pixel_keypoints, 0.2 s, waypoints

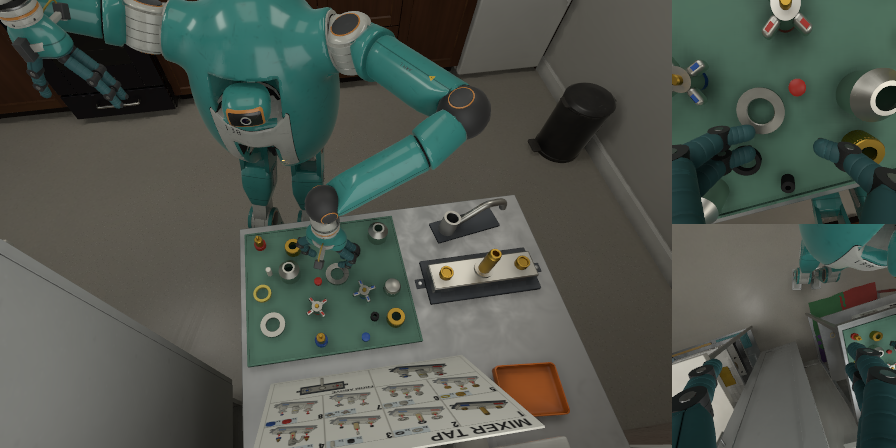R -479 -245 715, 1 50 86, 99 10 -8, 126, tips 0 -75 146, 12 74 147, -12 74 147. L -19 82 918, 2 51 86, -97 -20 14, 55, tips 0 37 134, 12 -35 135, -12 -35 135. Base. Camera 877, -1 -50 -86

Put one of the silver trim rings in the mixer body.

R201216499 L491517496476555489509549504t500500500i500500500m500500500 B500500500
